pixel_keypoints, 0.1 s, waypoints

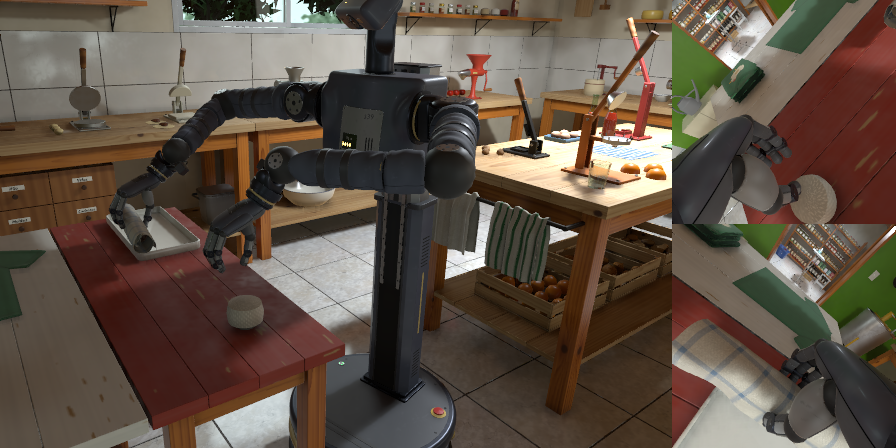R -536 -2 1408, -17 96 24, -79 1 -61, 41, tips 16 15 125, 21 73 126, 4 71 125, -13 70 122, -28 68 109. L -209 74 1075, -2 94 35, 95 -9 30, 31, tips 15 -24 124, 21 -70 126, 4 -70 125, -13 -71 122, -27 -73 109. Base. Camera 588, 2 -94 -35

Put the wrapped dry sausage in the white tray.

R304427518309492515291492522t500522496i500489498m500495499r500496500l500500500 L394469500410552500381555498t500499500i500500500m500501500r500500500l500500500 B500500500
